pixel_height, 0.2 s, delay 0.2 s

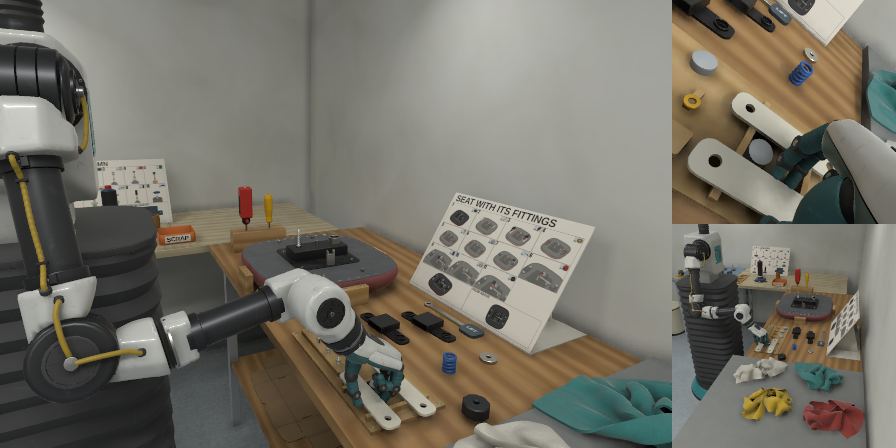R 68 465 620, 0 100 0, 89 0 45, 30, tips 15 22 124, 24 68 126, 6 68 125, -10 40 65, -21 39 59. Base. Camera 473, 0 26 97, 100 -2 0

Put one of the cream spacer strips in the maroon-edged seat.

R370391015500500500483t502519495i499490497m500490497r500500496l501501496 B500500500
